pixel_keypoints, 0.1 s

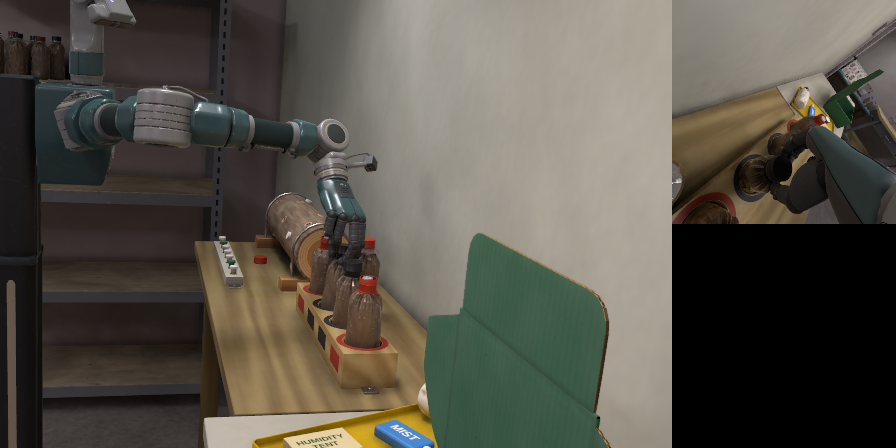R 7 58 1404, -21 96 18, 52 27 -81, 30, tips 14 25 124, 24 71 125, 7 70 125, -10 41 62, -22 40 56. Base. Camera 489, 7 -98 -20

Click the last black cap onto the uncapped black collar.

R510437498495525503513537495t502491500i500504500m500503500r500500502l500500501
